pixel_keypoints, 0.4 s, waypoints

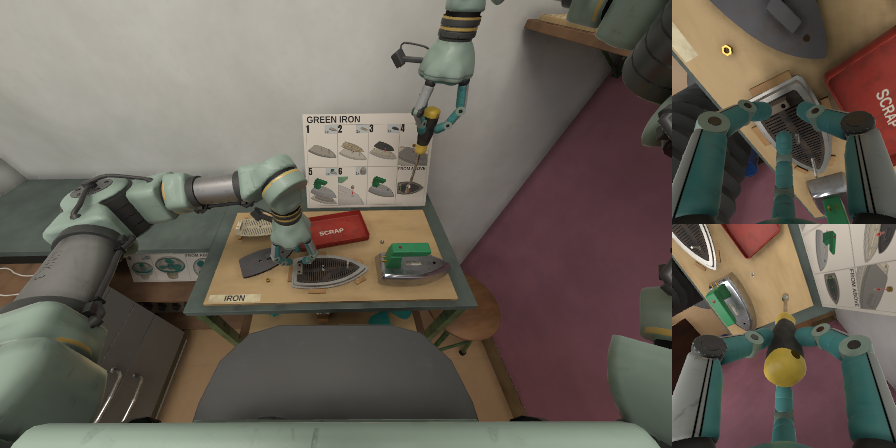R 203 -216 492, 0 67 74, 79 -46 41, 25, tips 0 -20 144, 18 10 144, -17 10 144. L -99 82 571, 0 66 75, -9 -75 66, 29, tips 0 23 147, 19 -11 146, -20 -11 146. Base. Camera 559, 0 -67 -75

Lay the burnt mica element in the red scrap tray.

R611253499586354506595349493t499521489i462484470m538485471 L456516557463544551462572545t500500500i500500500m500500500 B500500500
